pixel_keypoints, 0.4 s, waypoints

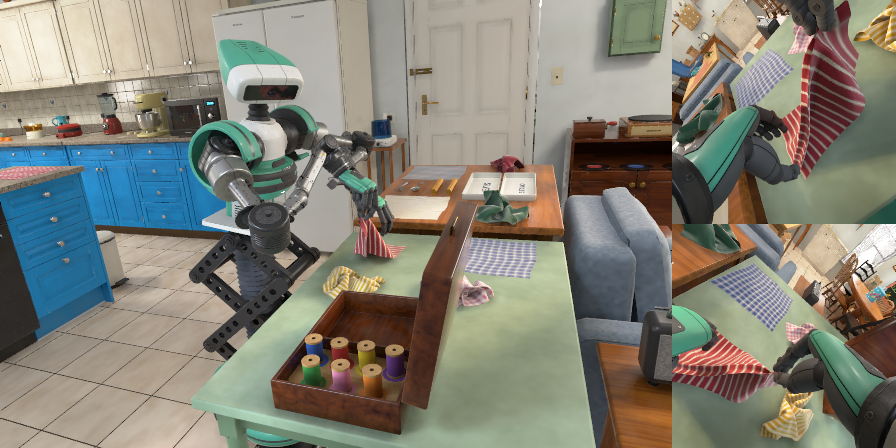R 87 -27 1339, 8 95 31, 92 4 -38, 0, tips 15 36 126, 23 49 125, 8 50 126, -10 43 56, -22 41 51. L 121 20 1502, 9 94 33, -84 -11 54, 55, tips 15 -12 125, 21 -82 125, 4 -82 125, -13 -83 122, -28 -84 109. Base. Camera 564, -9 -94 -32

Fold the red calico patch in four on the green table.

R526423500526484500532485500t502523492i498491496m497490494r499500501l500500500 L533468504526520502544524506t500500500i500501500m500500500r500500500l500500499 B500500500
